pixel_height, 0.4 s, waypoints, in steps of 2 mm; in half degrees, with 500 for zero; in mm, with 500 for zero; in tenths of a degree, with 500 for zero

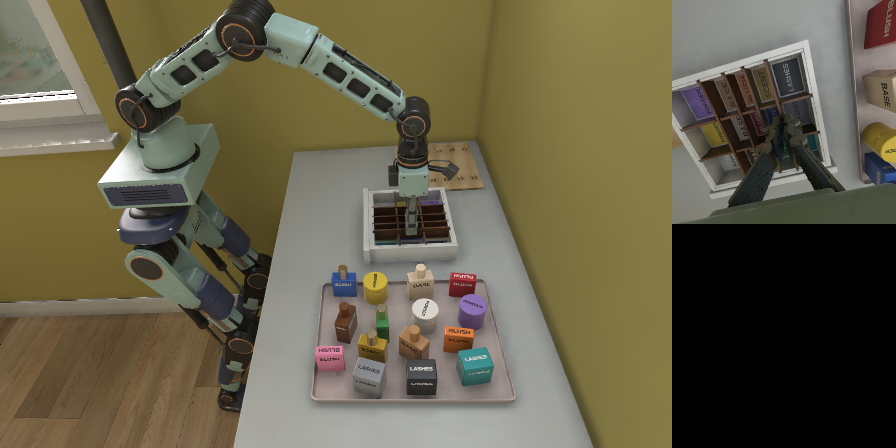R 109 706 792, 0 100 0, -5 -1 -100, 3. Base. Camera 1589, -6 65 76, 100 10 0

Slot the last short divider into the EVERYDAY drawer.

R410228437500500500497 B500500500
